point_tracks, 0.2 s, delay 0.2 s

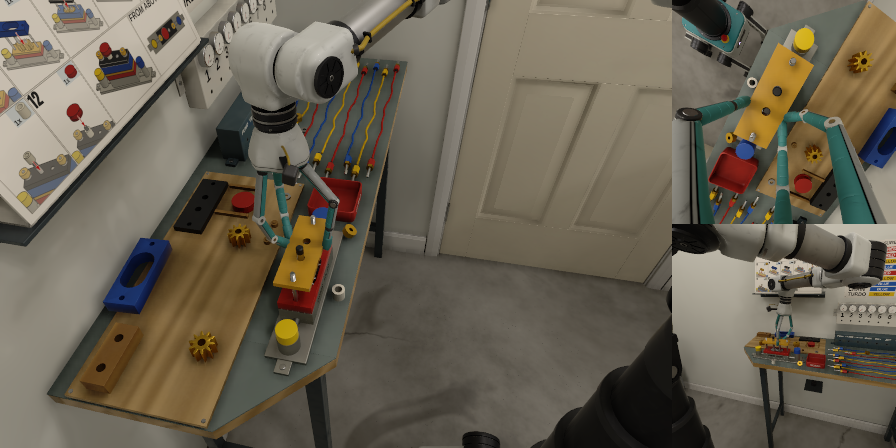R -77 23 766, 2 78 62, -97 -13 20, 37, tips 0 -62 199, 6 1 199, -7 1 199. Base. Camera 663, -3 -69 -72
0: (280.5, 174.7, 0.691)
1: (304.3, 239.9, 0.760)
2: (270.8, 235.1, 0.772)
3: (0.000, -0.062, 0.199)
4: (0.006, 0.001, 0.199)
5: (-0.007, 0.001, 0.199)
base: (0.000, 0.000, 0.000)

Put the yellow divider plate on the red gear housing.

0: (281.0, 177.6, 0.695)
1: (304.1, 242.2, 0.764)
2: (271.7, 237.6, 0.775)
3: (0.000, -0.035, 0.198)
4: (-0.005, -0.017, 0.191)
5: (0.004, -0.019, 0.191)
